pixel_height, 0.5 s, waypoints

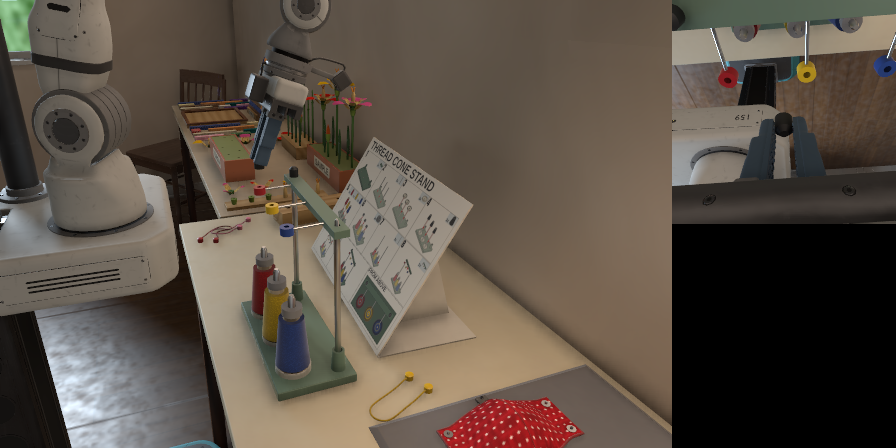R -114 237 776, -32 94 -13, 37 0 -93, 15. Base. Camera 576, 0 41 91, 100 -1 0

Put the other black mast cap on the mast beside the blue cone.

R336175337500503500493 B500500500
